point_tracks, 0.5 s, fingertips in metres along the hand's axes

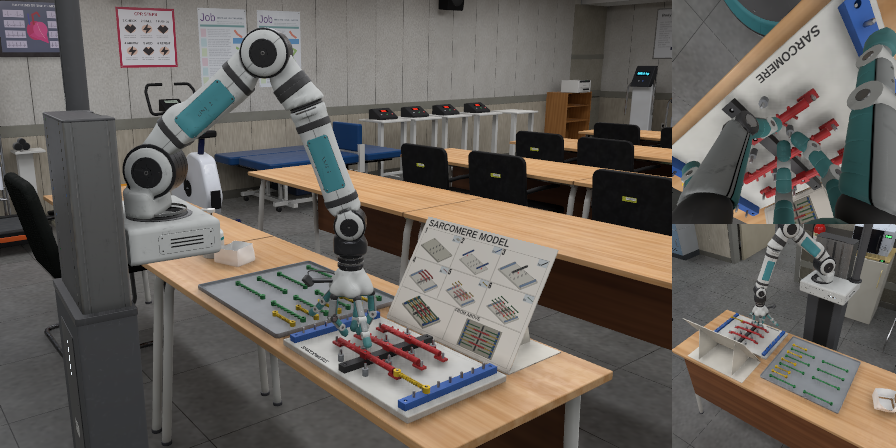R 35 242 1513, 1 97 25, 83 -15 54, 19, tips 0 -18 146, 111 -36 131, 10 14 147, -11 14 147, -113 -36 130. Base. Camera 1404, -1 -97 -24
0: (349.8, 278.5, 1.483)
1: (343.4, 329.6, 1.502)
2: (357.1, 325.7, 1.523)
3 thumb: (0.000, -0.018, 0.146)
4 index: (0.111, -0.036, 0.131)
5 middle: (0.010, 0.014, 0.147)
6 ring: (-0.011, 0.014, 0.147)
7 little: (-0.113, -0.036, 0.130)
base: (0.000, 0.000, 0.000)

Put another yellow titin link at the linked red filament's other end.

0: (318.2, 264.4, 1.587)
1: (312.4, 312.3, 1.606)
2: (325.4, 308.9, 1.628)
4 index: (0.113, -0.037, 0.129)
7 little: (-0.114, -0.036, 0.129)
